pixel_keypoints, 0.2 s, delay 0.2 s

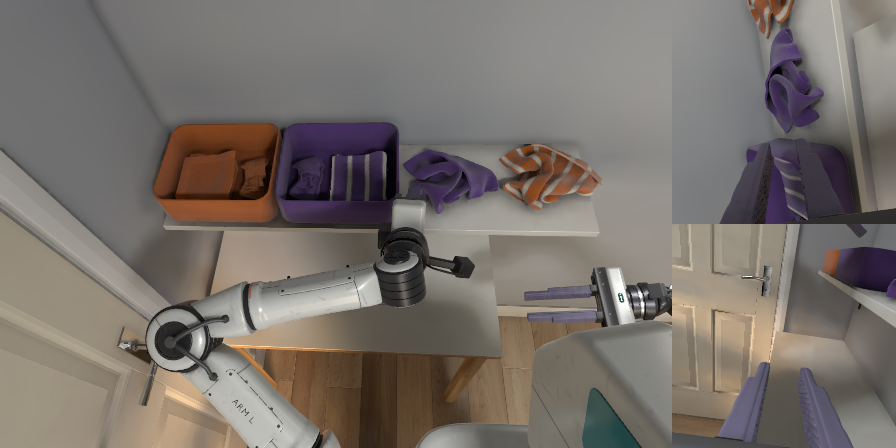R 392 164 907, -94 11 31, 7 -86 50, 32. L 142 -39 829, 22 -43 88, 2 90 44, 27. Base. Camera 1923, -8 -51 -86

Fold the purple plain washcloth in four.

R761617500 L601547534605507524607472514 B500500500
